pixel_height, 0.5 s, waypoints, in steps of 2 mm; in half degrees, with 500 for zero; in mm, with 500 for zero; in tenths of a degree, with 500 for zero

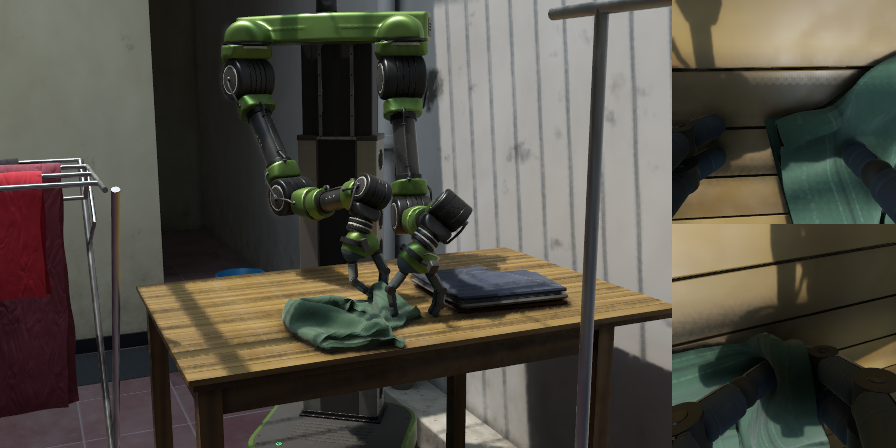R 87 493 1779, 31 95 -6, 90 -28 33, 0, tips 0 -11 145, 12 7 147, -12 5 147. L 169 508 1672, -5 100 -2, -96 -6 -27, 76, tips 0 47 145, 12 -46 147, -12 -46 147. Base. Camera 1328, 0 18 98, 100 1 0

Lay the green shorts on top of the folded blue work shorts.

Rt500516493i500488495m500486493 L412309410500500501488t500493500i500506500m500506500 B500500500
